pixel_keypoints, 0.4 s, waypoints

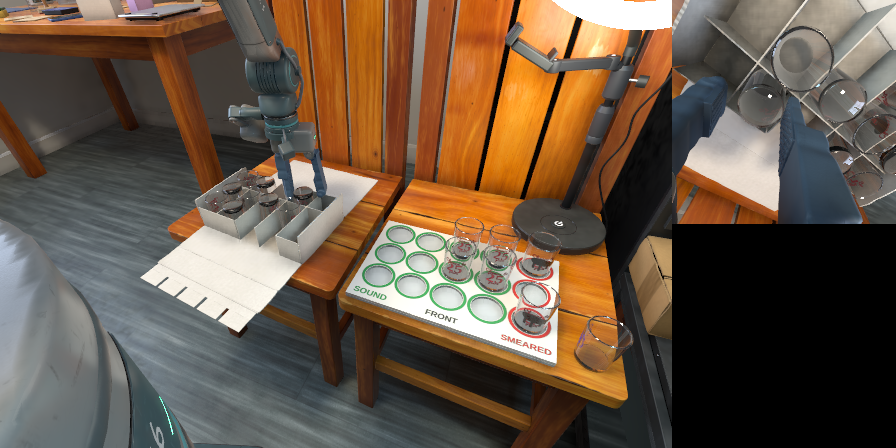R -93 -71 766, 6 78 62, -99 -2 12, 54. Base. Camera 901, -7 -78 -62

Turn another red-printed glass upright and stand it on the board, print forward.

R448373501469450502445450499 B500500500
